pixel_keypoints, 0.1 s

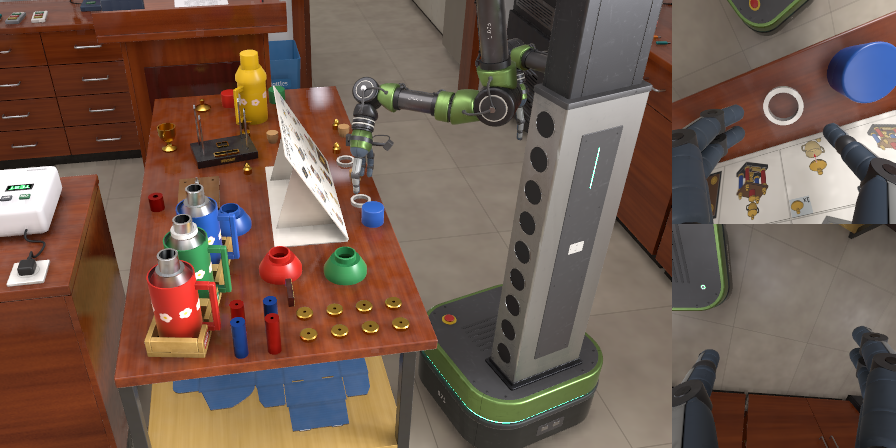R 552 -331 2229, -10 70 70, -53 -64 56, 126, tips 0 -75 146, 12 74 147, -12 74 147. L 69 -122 1877, 1 83 56, -29 54 -79, 78, tips 0 48 145, 12 -47 147, -12 -47 147. Base. Camera 1795, -1 -83 -57

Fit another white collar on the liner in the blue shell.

R677302500 L524387508519459506529431509t500500500i500500500m500499500 B500500500
